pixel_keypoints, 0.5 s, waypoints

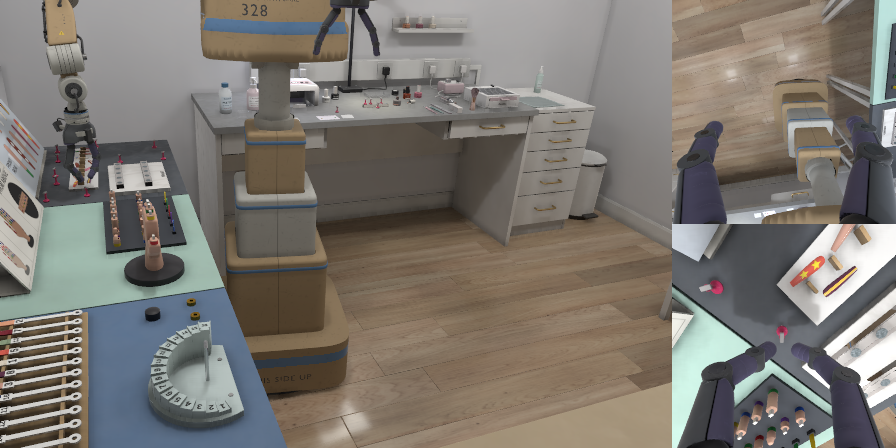R -675 -131 1568, -5 90 43, 48 -36 80, 15, tips 0 -16 146, 0 15 147. L 27 -421 1405, -5 90 43, -98 4 -19, 126, tips 0 75 146, 0 -74 147. Base. Camera 1412, 5 -90 -43

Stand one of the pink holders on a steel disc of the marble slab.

R245377506245444504258437508t500500500i500500500 L513160500480238500539240500 B500500500
